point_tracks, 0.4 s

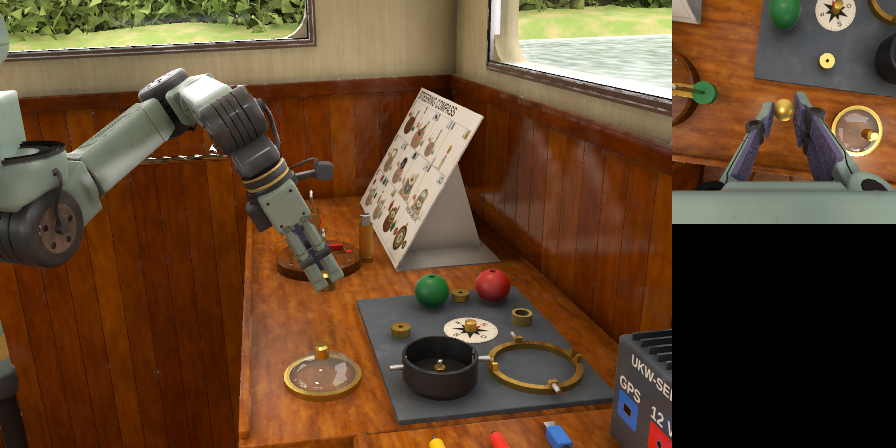R -20 65 931, 45 81 38, 24 30 -92, 25. Base. Camera 1266, -4 -95 -32
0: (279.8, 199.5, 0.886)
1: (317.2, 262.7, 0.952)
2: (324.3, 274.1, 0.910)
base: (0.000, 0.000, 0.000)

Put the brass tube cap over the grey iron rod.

0: (299.8, 158.1, 0.958)
1: (334.0, 220.3, 1.020)
2: (339.8, 227.2, 0.987)
